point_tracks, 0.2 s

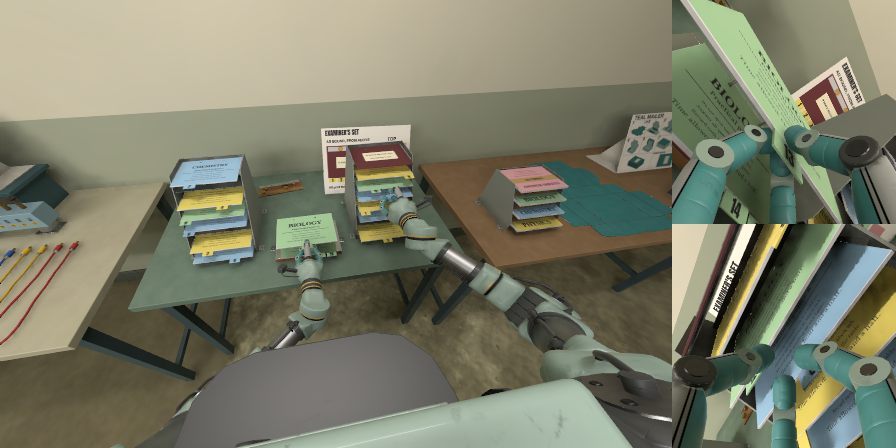R 193 -97 796, -16 -57 81, 3 82 58, 18, tips 0 -17 147, 14 9 146, -14 9 146. L -98 72 769, -16 -70 70, -2 -71 -71, 0, tips 0 8 146, 5 -5 145, -5 -5 145. Base. Head -9 47. Camera 719, 0 -68 -73
0: (402.8, 213.7, 0.699)
1: (389.8, 191.0, 0.785)
2: (388.6, 200.4, 0.807)
3: (0.000, -0.017, 0.147)
4: (0.014, 0.009, 0.146)
5: (-0.014, 0.009, 0.146)
10: (309.3, 273.7, 0.685)
11: (306.1, 241.9, 0.762)
12: (306.7, 245.7, 0.776)
13: (0.000, 0.008, 0.146)
14: (0.005, -0.005, 0.145)
15: (-0.005, -0.005, 0.145)
base: (0.000, 0.000, 0.000)
head: (-0.161, 0.820)

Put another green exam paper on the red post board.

0: (402.7, 213.7, 0.699)
1: (389.8, 190.9, 0.785)
2: (388.6, 200.4, 0.807)
10: (309.3, 270.2, 0.701)
11: (305.5, 235.6, 0.764)
12: (307.4, 247.0, 0.807)
13: (0.000, -0.021, 0.124)
14: (-0.028, 0.016, 0.111)
15: (0.028, 0.016, 0.111)
